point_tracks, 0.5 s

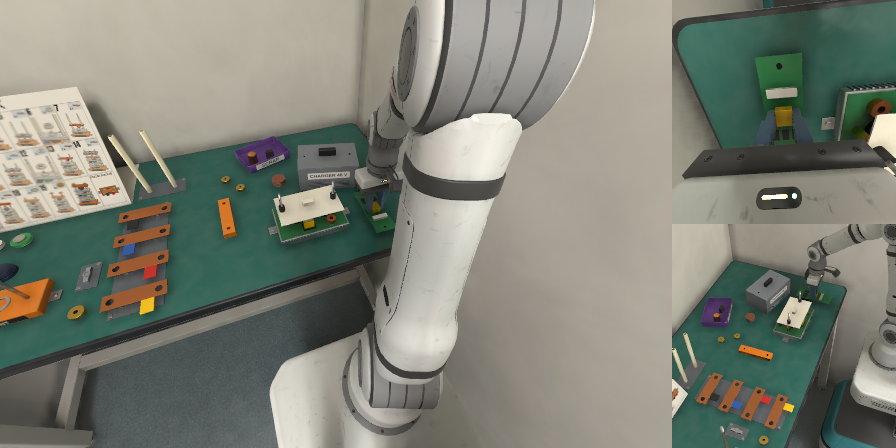R 104 -50 723, 0 64 77, -94 26 -21, 23. Camera 555, 0 -64 -77
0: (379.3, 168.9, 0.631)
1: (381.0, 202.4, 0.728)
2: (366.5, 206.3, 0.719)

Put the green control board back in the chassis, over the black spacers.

0: (371.0, 130.0, 0.548)
1: (369.1, 173.9, 0.645)
2: (362.5, 177.2, 0.637)
